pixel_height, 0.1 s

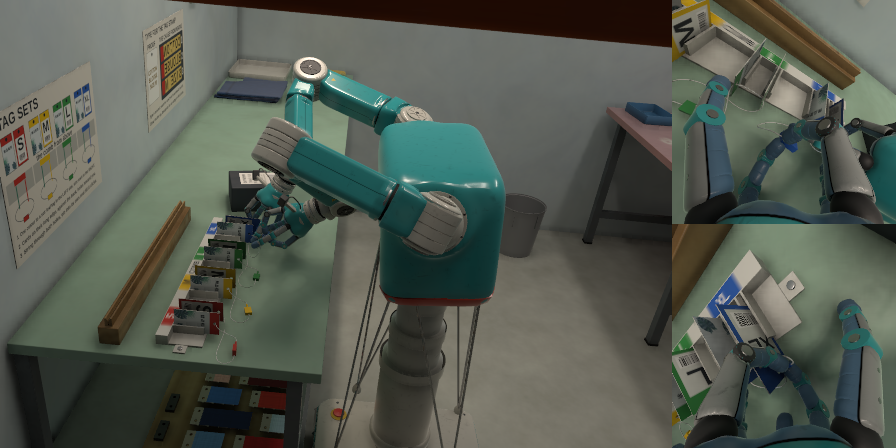R -146 766 1414, -47 88 -10, 88 47 3, 0, tips 0 -3 109, 76 0 122, 0 8 113, -75 0 122. L -113 732 1315, -82 57 6, -53 -80 26, 2, tips 0 7 111, 76 0 121, 0 -8 111, -75 0 122. Base. Camera 788, 4 46 89, 100 -8 0

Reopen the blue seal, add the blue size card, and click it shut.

R255227023500500500501t500506496i500500500m500487489r499500500 L264235057500500500498t500483485i501500501m500524475r500500500 B500500500
